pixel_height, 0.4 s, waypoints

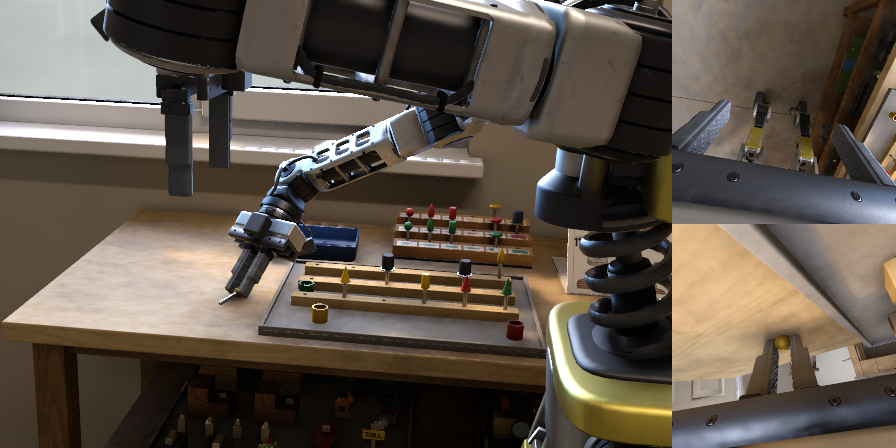R -133 486 1284, -40 70 -59, 83 0 -56, 14. L -121 188 813, 0 100 0, 16 0 99, 110. Base. Camera 502, 1 28 96, 100 -4 0

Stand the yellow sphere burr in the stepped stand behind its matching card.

R239276034501500499495 B500500500
